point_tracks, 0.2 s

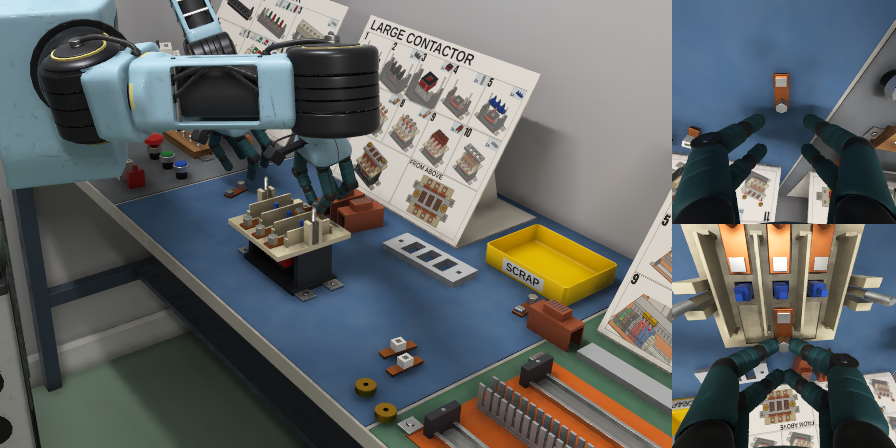R -14 -42 1312, 7 76 64, -58 -49 65, 7, tips 19 -12 130, 19 12 131, -19 6 128, -19 -6 128. L -161 -110 1554, 16 73 66, -79 -31 53, 38, tips 19 27 131, 19 -27 131, -19 -27 131, -19 27 131. Base. Camera 681, 3 -88 -47
0: (319.3, 129.0, 1.235)
1: (331.0, 199.6, 1.303)
2: (320.6, 191.1, 1.321)
3: (0.019, -0.012, 0.130)
4: (0.019, 0.012, 0.131)
5: (-0.019, 0.006, 0.128)
6: (-0.019, -0.006, 0.128)
10: (228.2, 106.6, 1.475)
11: (232.9, 157.3, 1.570)
12: (256.8, 166.1, 1.539)
13: (0.019, 0.027, 0.131)
14: (0.019, -0.027, 0.131)
15: (-0.019, -0.027, 0.131)
16: (-0.019, 0.027, 0.131)
base: (0.000, 0.000, 0.000)

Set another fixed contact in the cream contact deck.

0: (318.7, 131.8, 1.235)
1: (328.6, 200.9, 1.307)
2: (321.1, 194.5, 1.319)
3: (0.019, -0.003, 0.127)
4: (0.019, -0.004, 0.123)
5: (-0.019, -0.002, 0.125)
6: (-0.019, 0.001, 0.124)
10: (228.2, 106.6, 1.475)
11: (233.0, 157.3, 1.570)
12: (256.7, 166.1, 1.539)
14: (0.019, -0.028, 0.131)
